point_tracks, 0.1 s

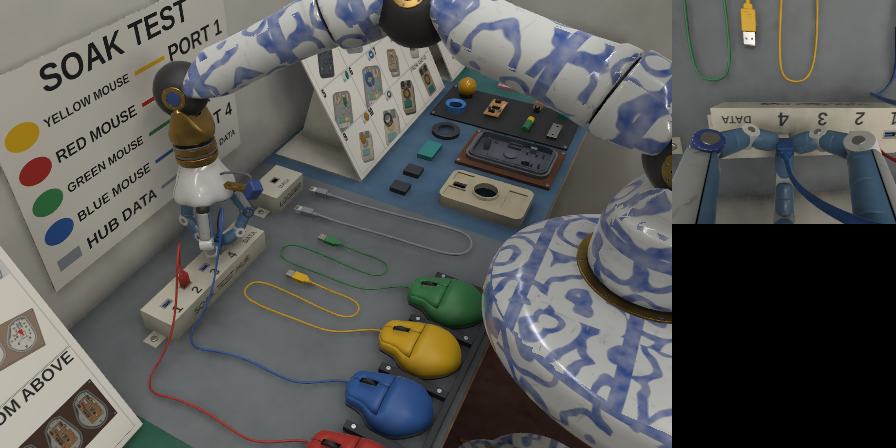R -181 34 936, 9 85 52, -85 35 -40, 9, tips 0 -15 133, 11 10 132, -6 4 129. Base. Camera 675, 0 -76 -65
0: (201.4, 176.4, 0.873)
1: (226.3, 242.0, 0.941)
2: (209.1, 248.8, 0.930)
3: (0.000, -0.015, 0.133)
4: (0.011, 0.010, 0.132)
5: (-0.006, 0.004, 0.129)
base: (0.000, 0.000, 0.000)

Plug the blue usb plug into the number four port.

0: (201.7, 178.8, 0.875)
1: (223.9, 245.1, 0.942)
2: (212.0, 249.8, 0.934)
3: (0.000, -0.011, 0.132)
4: (0.007, 0.003, 0.128)
5: (-0.008, 0.005, 0.130)
